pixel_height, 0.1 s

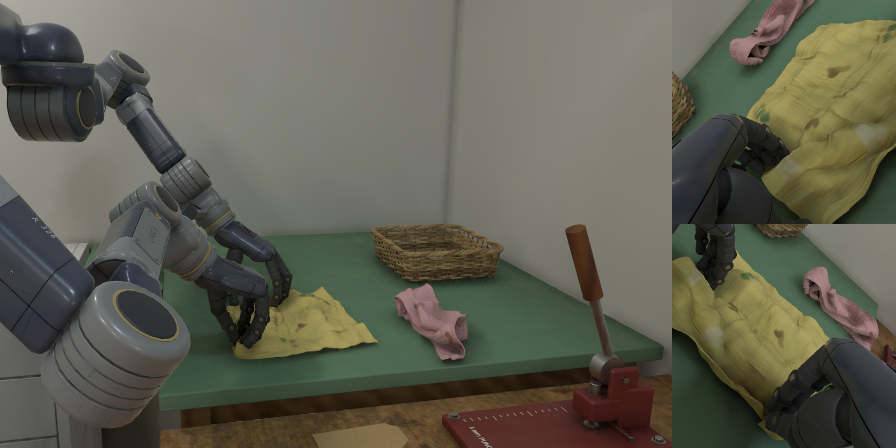R -133 356 869, 6 99 11, 87 -10 49, 0, tips 16 38 125, 22 50 125, 5 48 126, -13 47 122, -27 49 109. L -136 368 1057, 4 100 -1, -100 4 7, 59, tips 15 -11 125, 21 -83 126, 4 -87 125, -13 -85 122, -28 -87 109. Base. Camera 385, 0 21 98, 100 -2 0

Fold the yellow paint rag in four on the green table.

R240332029500500500501t504540478i496478489m499487493r500501500l499501500 L254298016500500498498t500500499i500500499m500503500r500506500l500506500 B500500500
